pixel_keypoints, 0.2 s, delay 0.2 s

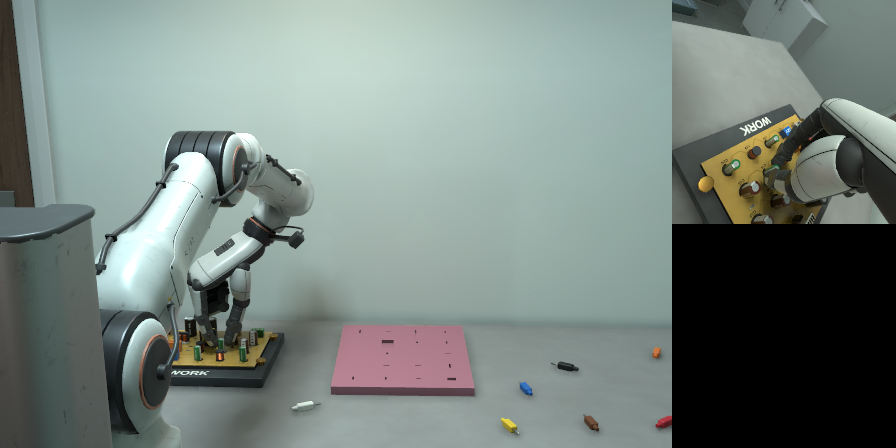R -214 206 1500, -2 96 29, -94 8 -33, 0, tips 30 54 178, 30 83 180, 8 57 91, -14 54 84, -30 54 77. Base. Camera 593, -3 -97 -23

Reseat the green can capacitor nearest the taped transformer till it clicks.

R382574500388663500379666499t501512497i500493498m500500500r500501500l501500500 B500500500
